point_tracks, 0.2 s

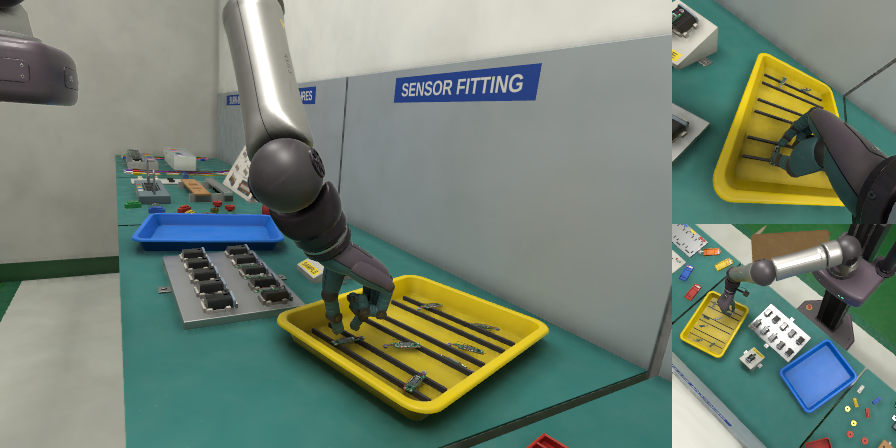R 16 134 569, -13 94 32, 89 -4 46, 3, tips 15 34 124, 16 60 125, 6 44 74, -10 40 67, -21 39 59. Base. Camera 1096, 7 -97 -23
0: (359.7, 240.2, 0.530)
1: (339.1, 323.4, 0.564)
2: (354.0, 320.9, 0.575)
3: (0.015, 0.034, 0.124)
4: (0.016, 0.060, 0.125)
5: (0.006, 0.044, 0.074)
6: (-0.010, 0.040, 0.067)
7: (-0.021, 0.039, 0.059)
base: (0.000, 0.000, 0.000)

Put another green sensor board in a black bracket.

0: (358.9, 249.4, 0.532)
1: (338.3, 331.7, 0.566)
2: (353.2, 329.1, 0.577)
7: (-0.021, 0.039, 0.060)
